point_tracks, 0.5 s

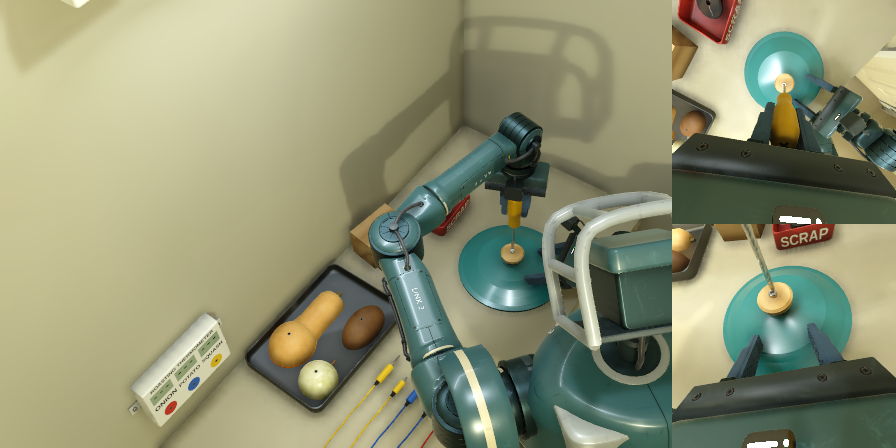R 413 85 1805, -58 17 80, 48 -72 50, 64. L 344 -30 1696, 12 60 79, 95 15 -26, 27. Base. Camera 1552, -11 -61 -78
0: (584.6, 256.9, 1.710)
1: (529.7, 280.2, 1.784)
2: (544.6, 249.7, 1.826)
10: (516.8, 166.5, 1.602)
11: (526.3, 209.3, 1.690)
12: (501.7, 205.6, 1.702)
base: (0.000, 0.000, 0.000)

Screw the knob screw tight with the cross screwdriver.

0: (583.9, 258.0, 1.714)
1: (529.5, 281.9, 1.788)
2: (544.3, 251.5, 1.831)
10: (516.7, 168.0, 1.608)
11: (518.1, 211.4, 1.698)
12: (509.1, 206.9, 1.707)
